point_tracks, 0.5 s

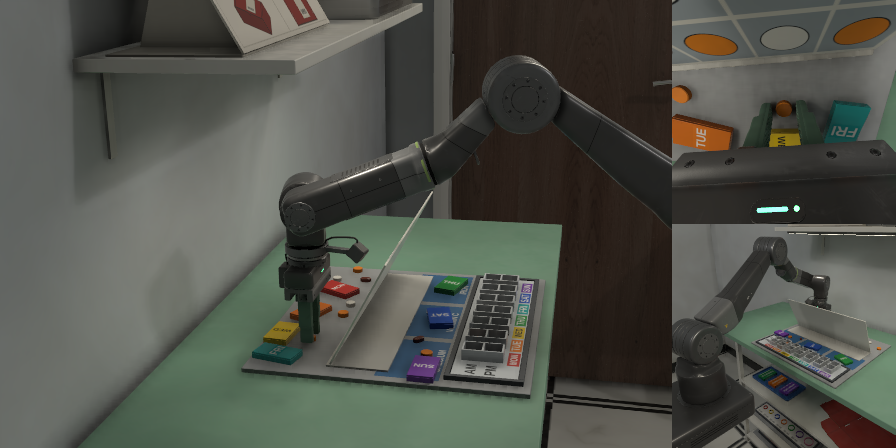R -42 175 1550, 3 95 30, -25 29 -92, 27. Base. Camera 645, -3 -96 -29
0: (306.4, 260.6, 1.514)
1: (313.1, 324.0, 1.572)
2: (305.2, 335.4, 1.528)
base: (0.000, 0.000, 0.000)

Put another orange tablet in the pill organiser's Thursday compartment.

0: (306.7, 261.5, 1.514)
1: (312.3, 326.1, 1.567)
2: (306.1, 335.1, 1.533)
